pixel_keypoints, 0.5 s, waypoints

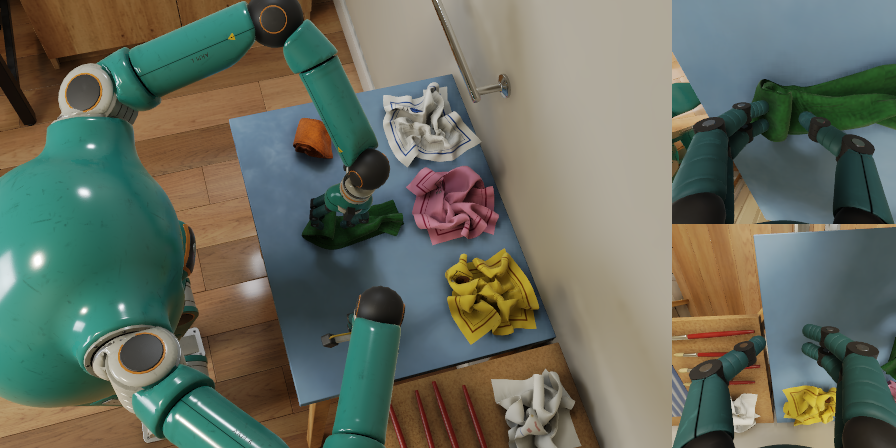R 52 222 1328, -6 41 91, -27 -89 38, 40, tips 0 -29 145, 12 28 147, -12 28 147. L -6 -5 1515, -27 38 88, 96 15 23, 33, tips 0 25 145, 12 -24 146, -12 -24 146. Base. Camera 2180, 5 -41 -91

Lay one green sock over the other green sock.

R535659500533713499523660501t500499500i500501500m500500500 L496457499512496496489496507t500500500i500499500m500499500 B500500500
